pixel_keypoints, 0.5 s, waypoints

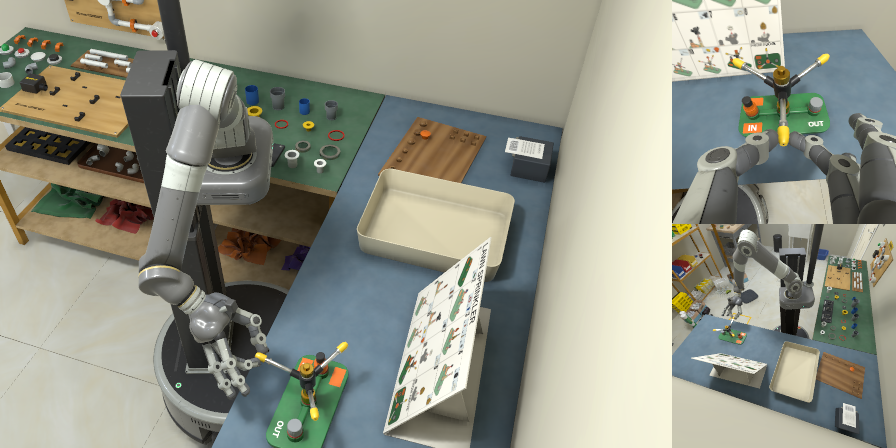R -178 288 1495, 69 66 30, -41 69 -60, 11, tips 0 -19 175, 30 93 177, 0 15 177, -30 94 177. Base. Camera 1413, 0 -70 -71

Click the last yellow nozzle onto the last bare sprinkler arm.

R385646500426690498422701502t500515494i500500500m500477490r500499500 B501500500
